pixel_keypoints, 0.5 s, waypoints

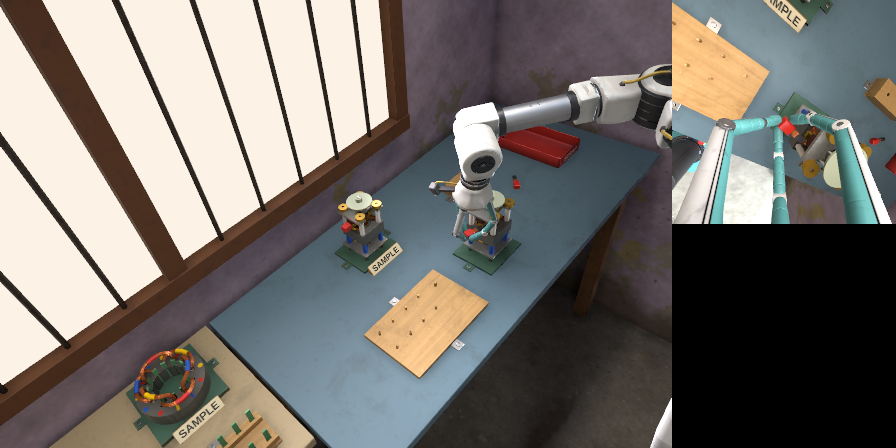R 320 25 1181, 14 57 81, 64 -68 37, 14, tips 0 -11 199, 12 9 199, -13 -3 197. Base. Camera 1004, -15 -72 -68

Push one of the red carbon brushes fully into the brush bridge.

R631471498626520500630512496t500498502i498492500m503501500 B500500500
